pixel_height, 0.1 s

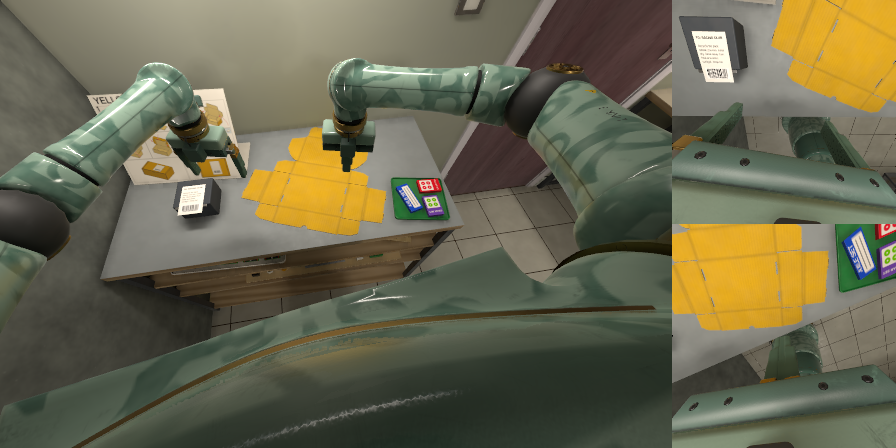R 27 460 412, 0 100 1, 100 0 -6, 0. L -295 463 399, 0 100 0, 100 0 -6, 110. Base. Camera 727, 0 88 47, 100 0 0

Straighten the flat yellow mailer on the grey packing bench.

R345170248500500500501 L222175245
